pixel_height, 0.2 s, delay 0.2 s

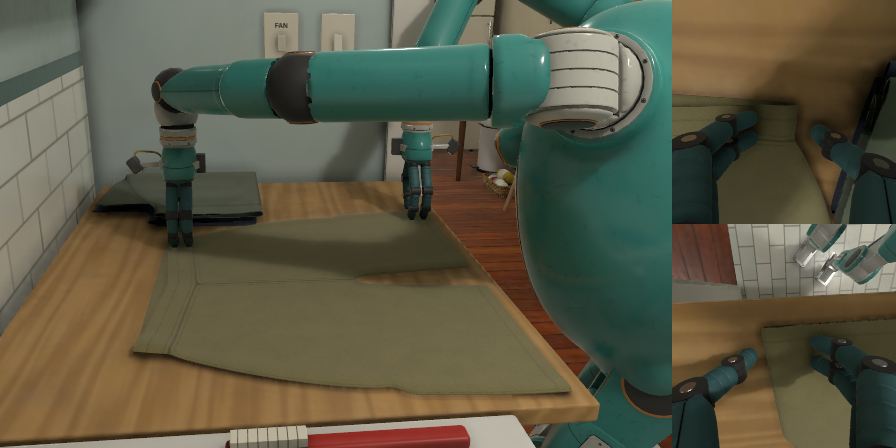R 157 394 1234, 1 100 -6, 14 -6 -99, 53, tips 0 -36 145, 12 34 147, -12 34 147. L -250 394 1071, 1 100 -6, -13 6 99, 53, tips 0 35 145, 12 -34 147, -12 -34 147. Base. Camera 412, 1 33 94, 100 -2 0

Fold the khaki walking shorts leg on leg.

R413208015502500500452t500528492i500478495m500478495 L182233015502500499451t500471493i500523495m500523495 B500500500
